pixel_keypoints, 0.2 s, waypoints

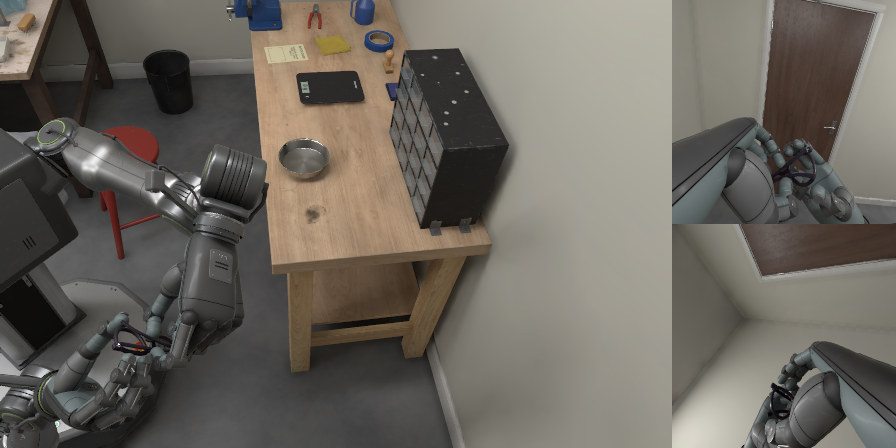R -258 148 626, 63 -76 -17, 50 56 -66, 53, tips 18 20 148, 28 91 149, 8 91 149, -12 48 79, -25 46 71. L -232 162 644, -62 75 23, -45 -58 68, 7, tips 21 -37 128, 22 -71 129, 8 -53 79, -12 -49 70, -25 -48 64. Camera 1094, 6 -62 -78

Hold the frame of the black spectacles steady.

R237780500284651497296709504t500504500i500495500m500495500r500500500l500500500 L369586500314681496318698503t500497499i501503499m500500501r499500500l501500500
